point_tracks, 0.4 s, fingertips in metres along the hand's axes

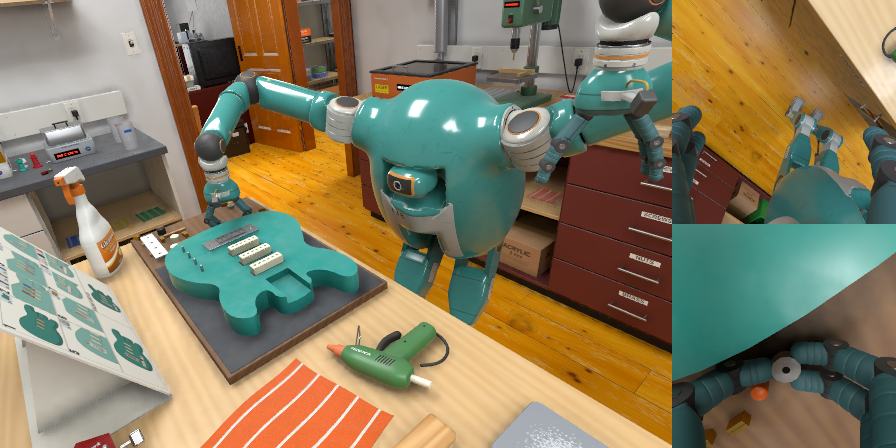R -286 13 1124, 10 86 49, -99 14 -5, 10, tips 0 -15 129, 12 13 131, -12 11 130. L 386 -78 608, 11 87 47, -99 3 16, 126, tips 0 75 145, 12 -74 147, -12 -74 147. Base. Camera 1397, -11 -87 -48
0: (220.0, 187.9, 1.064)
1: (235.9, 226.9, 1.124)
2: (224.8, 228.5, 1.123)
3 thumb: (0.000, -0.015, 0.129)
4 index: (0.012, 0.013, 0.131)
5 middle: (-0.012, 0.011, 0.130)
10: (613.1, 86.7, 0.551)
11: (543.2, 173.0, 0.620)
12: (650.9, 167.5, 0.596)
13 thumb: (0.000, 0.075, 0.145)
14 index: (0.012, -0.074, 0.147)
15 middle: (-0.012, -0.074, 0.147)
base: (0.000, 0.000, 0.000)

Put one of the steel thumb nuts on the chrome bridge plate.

0: (215.4, 174.5, 1.039)
1: (229.9, 215.3, 1.099)
2: (222.3, 216.5, 1.097)
3 thumb: (0.000, -0.011, 0.127)
4 index: (0.012, 0.009, 0.128)
5 middle: (-0.012, 0.008, 0.129)
10: (613.2, 86.7, 0.551)
11: (543.3, 173.0, 0.620)
12: (650.9, 167.5, 0.596)
